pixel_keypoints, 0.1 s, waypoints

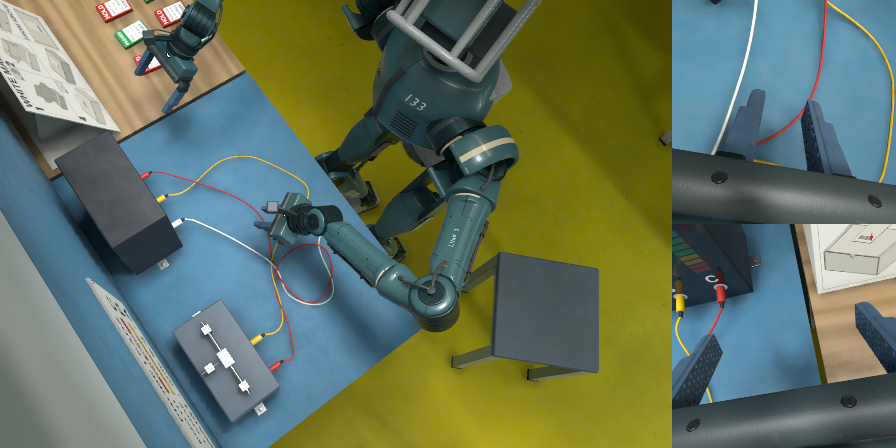R -429 -316 1374, -62 60 49, -60 -78 20, 110. L -170 -15 1368, -70 -4 71, 38 -87 33, 32. Base. Camera 2227, 10 -31 -94

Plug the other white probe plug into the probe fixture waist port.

R343240500333329500304268500 L472506497450481502435505502 B500500500
